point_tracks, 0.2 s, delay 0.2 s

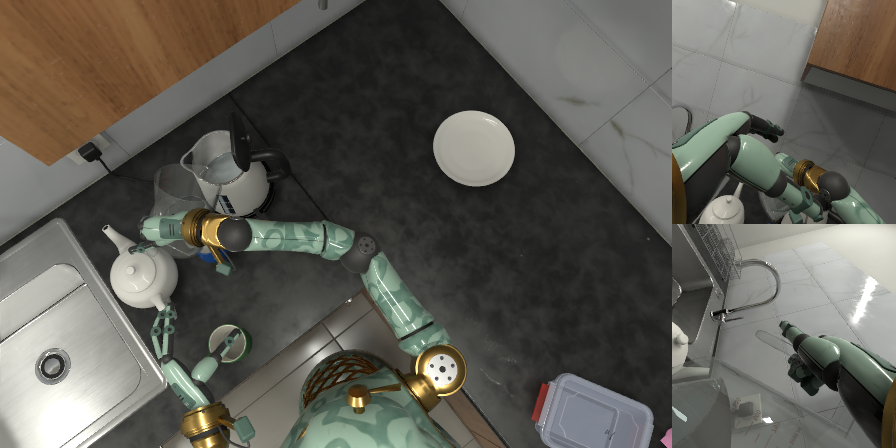R -333 -7 924, -50 -25 83, -87 8 -49, 0, tips 55 81 66, 19 38 52, 4 39 47. L -189 140 722, 25 -81 52, 90 39 18, 81, tips 13 10 103, 18 -89 104, 3 -89 105. Camera 1191, 0 -24 -97
0: (165.6, 237.1, 0.824)
1: (156.7, 218.7, 0.929)
2: (145.2, 219.6, 0.919)
3: (0.055, 0.081, 0.066)
4: (0.019, 0.038, 0.052)
5: (0.004, 0.039, 0.047)
10: (165.5, 406.6, 0.660)
11: (234.7, 334.1, 0.731)
12: (167.2, 308.9, 0.714)
13: (0.013, 0.010, 0.103)
14: (0.018, -0.089, 0.104)
15: (0.003, -0.089, 0.105)

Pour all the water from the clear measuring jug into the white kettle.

0: (163.4, 218.5, 0.819)
1: (154.0, 205.6, 0.924)
2: (142.5, 204.7, 0.914)
3: (0.054, 0.080, 0.067)
4: (0.019, 0.039, 0.048)
5: (0.004, 0.042, 0.044)
10: (165.6, 407.0, 0.659)
11: (234.8, 334.4, 0.731)
12: (167.3, 309.2, 0.713)
